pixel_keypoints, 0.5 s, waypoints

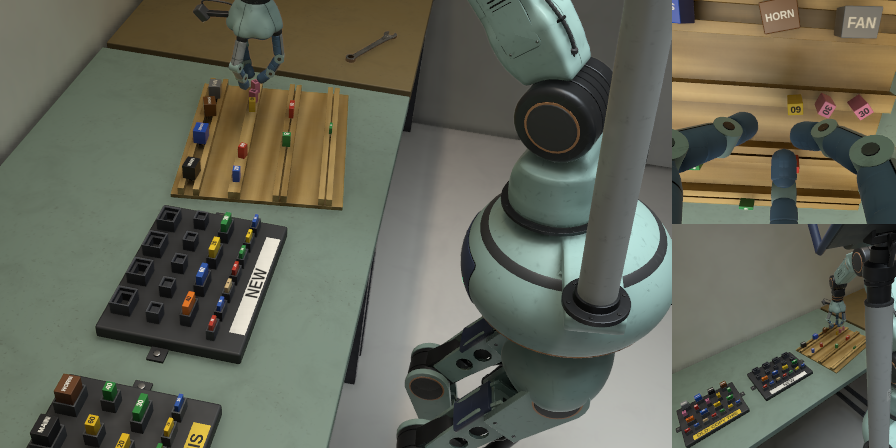R -148 -267 1461, -8 76 65, 48 -54 69, 21, tips 0 -28 146, 12 7 146, -11 7 146. Base. Camera 864, 7 -76 -65

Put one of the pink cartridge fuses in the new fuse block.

R423178555413271554432261551i500500500m500500500 B500500500
